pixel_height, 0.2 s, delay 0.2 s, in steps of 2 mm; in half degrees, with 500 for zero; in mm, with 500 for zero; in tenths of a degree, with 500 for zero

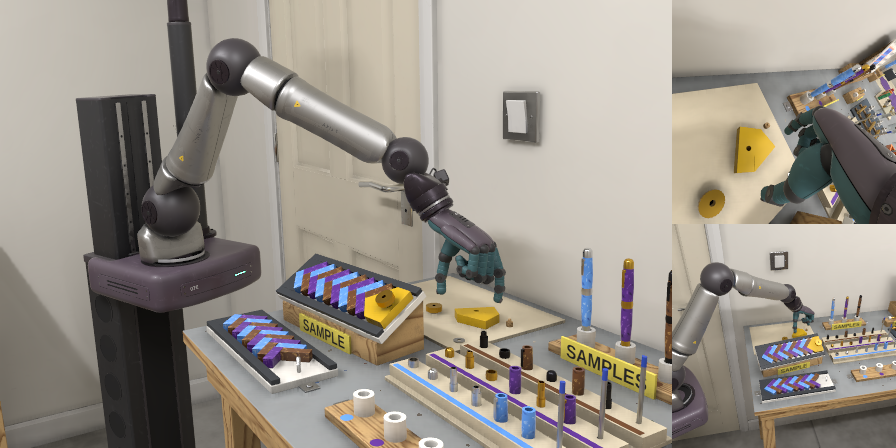R 202 369 1106, -5 100 -3, 89 3 -46, 54, tips 15 -1 124, 15 94 125, 6 44 74, -10 41 66, -21 39 59. Base. Camera 1295, -1 22 98, 100 4 0

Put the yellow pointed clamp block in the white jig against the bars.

R474292458503463497499t500500500i500500500m500500499r500500500l500500500 B500500500
